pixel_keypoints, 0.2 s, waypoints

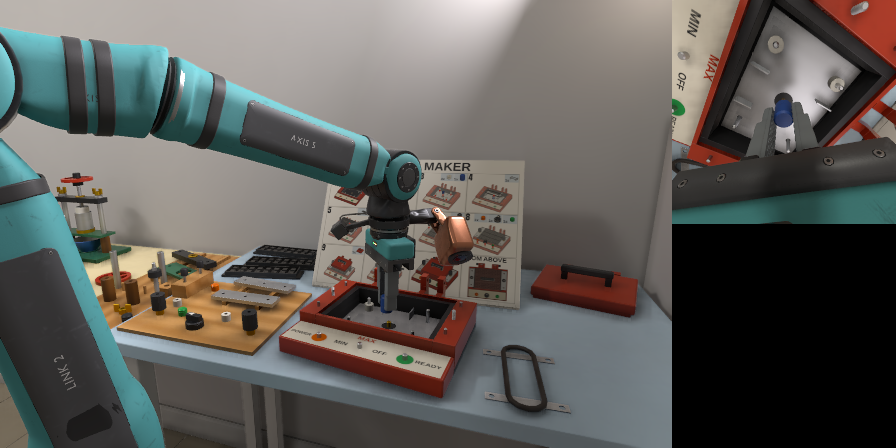R 92 136 746, 1 97 23, -27 -22 94, 20. Camera 368, -2 -97 -24

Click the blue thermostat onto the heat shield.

R553527503555626516550619492
